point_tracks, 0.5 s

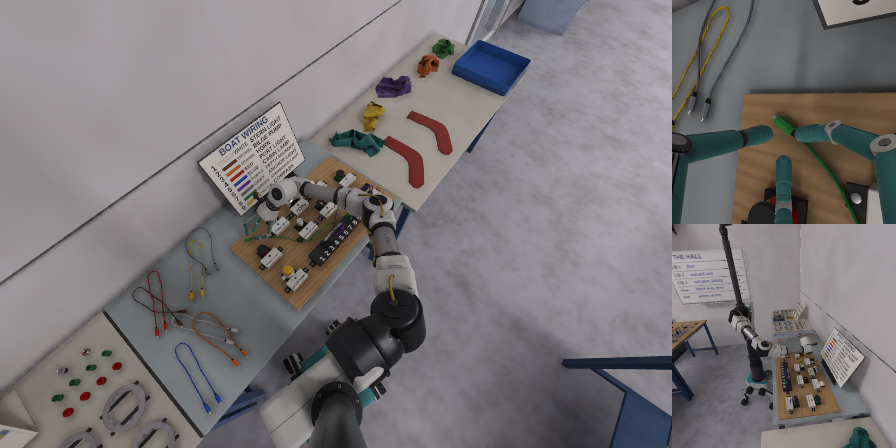R -360 41 1170, -57 55 61, 74 4 67, 24, tips 0 -18 200, 16 9 199, -16 9 199. Base. Camera 1106, 0 -46 -89
0: (262.8, 216.7, 1.097)
1: (246.4, 232.5, 1.155)
2: (256.1, 232.6, 1.184)
3: (0.000, -0.018, 0.200)
4: (0.016, 0.009, 0.199)
5: (-0.016, 0.009, 0.199)
base: (0.000, 0.000, 0.000)

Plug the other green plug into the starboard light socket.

0: (264.1, 222.9, 1.139)
1: (245.1, 237.0, 1.185)
2: (254.1, 237.8, 1.217)
